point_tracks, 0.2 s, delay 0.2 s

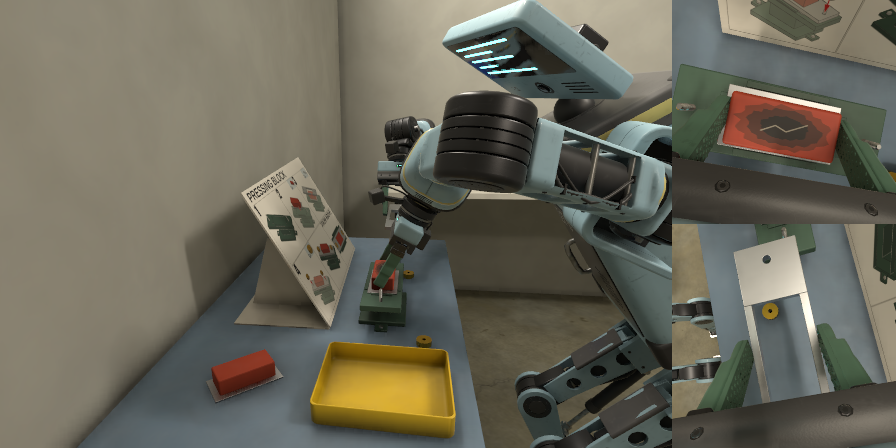R 154 -33 1025, -7 97 -22, -98 -2 19, 57. L 94 91 837, -43 84 34, 17 -29 94, 90. Base. Camera 1229, -3 -95 -30
0: (399.9, 163.3, 1.052)
1: (414.4, 209.9, 1.018)
2: (382.5, 209.3, 1.033)
10: (411.5, 218.1, 0.796)
11: (383.8, 258.5, 0.888)
12: (379.9, 280.5, 0.785)
base: (0.000, 0.000, 0.000)

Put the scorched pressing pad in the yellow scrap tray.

0: (399.9, 163.1, 1.052)
1: (412.2, 209.6, 1.019)
2: (384.7, 209.1, 1.031)
10: (411.4, 215.5, 0.794)
11: (383.5, 257.2, 0.882)
12: (380.0, 277.0, 0.788)
